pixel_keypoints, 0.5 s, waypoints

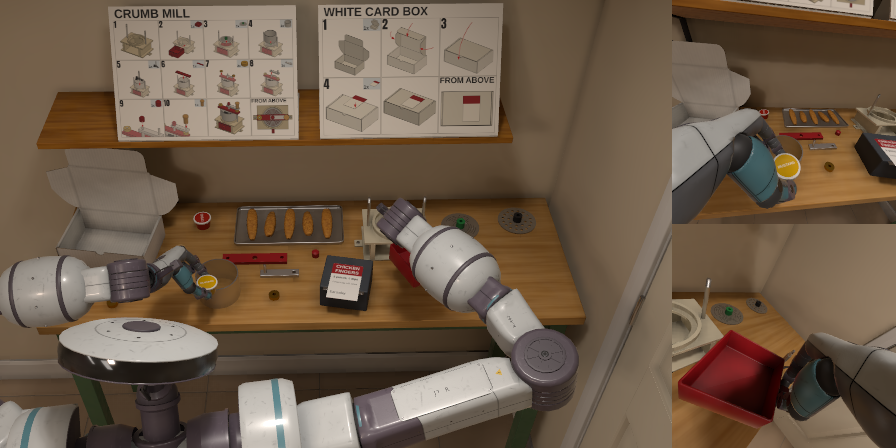R 242 123 1809, 1 76 65, 93 -25 27, 0, tips 21 45 153, 24 73 154, 9 56 78. L -309 141 1773, 56 51 65, 19 68 -71, 23, tips 21 -28 153, 22 -87 154, 9 -56 79. Base. Camera 2303, 1 -72 -69

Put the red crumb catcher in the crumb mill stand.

R585535506578594503586592500t507530487i506470487m500500500 L333551500369595502368581497t501491498i501510498m500501500 B500500500
